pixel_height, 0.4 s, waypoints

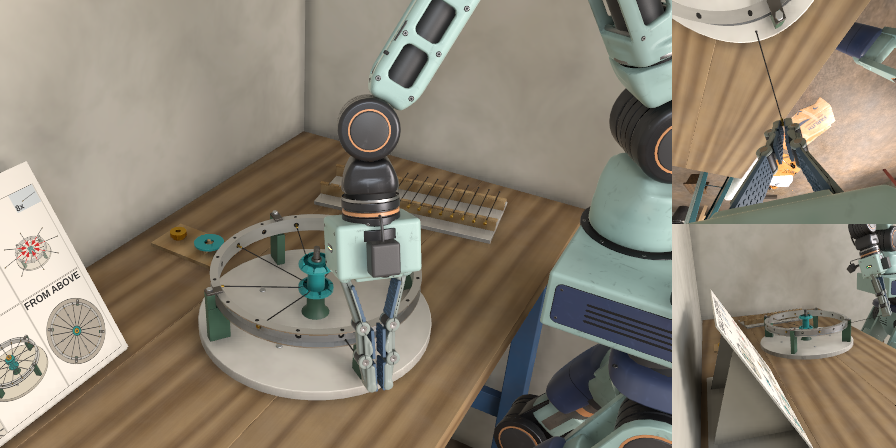R 65 601 677, 8 95 -30, 97 0 25, 5. Base. Camera 752, 2 51 86, 100 -3 0

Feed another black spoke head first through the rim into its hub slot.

R375371148500500500495
